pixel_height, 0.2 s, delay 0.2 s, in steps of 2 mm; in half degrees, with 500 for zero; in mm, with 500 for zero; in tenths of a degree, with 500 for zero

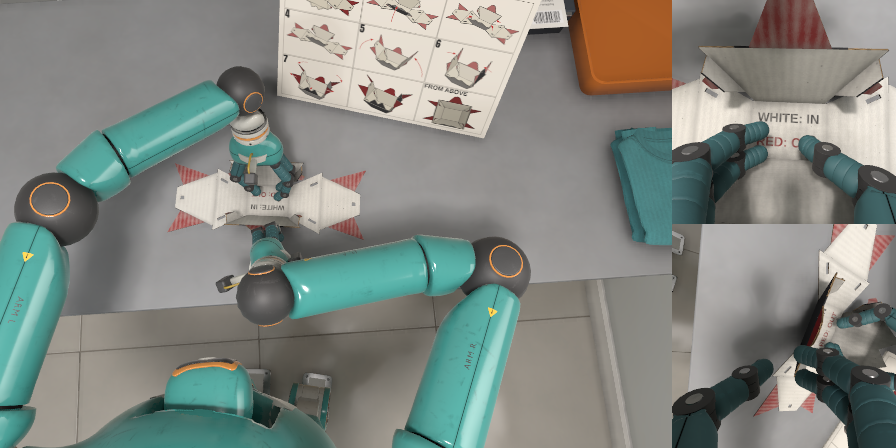R -99 849 138, -6 92 39, -35 -39 85, 17, tips 0 -18 145, 12 16 147, -12 17 147. L -128 918 264, 6 92 -38, -100 8 4, 25, tips 0 21 145, 12 -21 146, -12 -21 146. Base. Camera 1772, 0 98 21, 100 0 0

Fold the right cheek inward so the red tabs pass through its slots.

R283239464479434483501t500500500i500500500m500500500 L250167456504498493494t500497501i500504501m500504501 B500500500
